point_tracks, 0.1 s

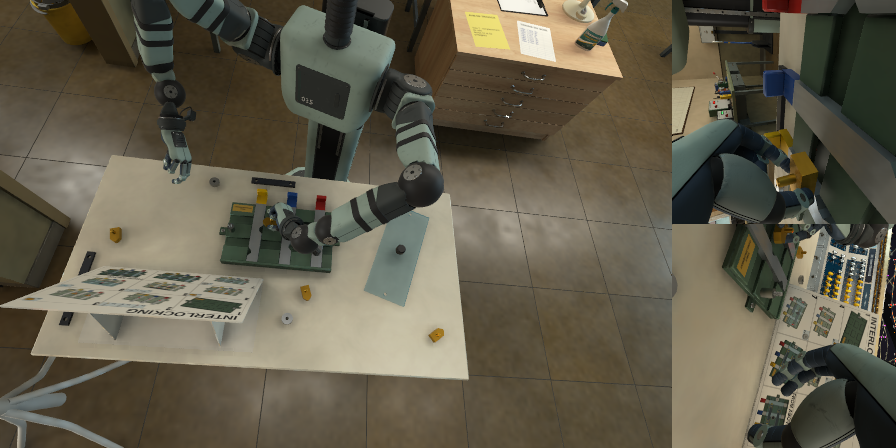R -439 -136 877, -57 68 46, 66 71 -23, 38, tips 13 14 104, 20 64 105, 5 65 105, -9 34 55. L -187 -8 943, -72 23 65, -4 92 -38, 10, tips 14 -24 104, 14 -56 105, 5 -38 53, -8 -36 47. Base. Camera 923, 13 -40 -91
0: (187.4, 136.3, 0.821)
1: (165.2, 165.0, 0.883)
2: (177.2, 179.7, 0.870)
3: (0.013, 0.014, 0.104)
4: (0.020, 0.064, 0.105)
5: (0.005, 0.065, 0.105)
6: (-0.009, 0.034, 0.055)
10: (297.0, 209.4, 0.865)
11: (269.5, 225.2, 0.937)
12: (270.8, 215.6, 0.949)
13: (0.014, -0.024, 0.104)
14: (0.014, -0.056, 0.105)
15: (0.005, -0.038, 0.053)
16: (-0.008, -0.036, 0.047)
base: (0.000, 0.000, 0.000)

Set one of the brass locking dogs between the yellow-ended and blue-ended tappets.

0: (187.4, 136.3, 0.821)
1: (165.1, 164.9, 0.883)
2: (177.1, 179.6, 0.870)
3: (0.013, 0.013, 0.104)
4: (0.020, 0.065, 0.105)
10: (297.2, 209.2, 0.866)
11: (269.9, 223.1, 0.941)
12: (270.7, 216.7, 0.948)
13: (0.014, -0.036, 0.101)
14: (0.015, -0.045, 0.102)
15: (0.005, -0.037, 0.053)
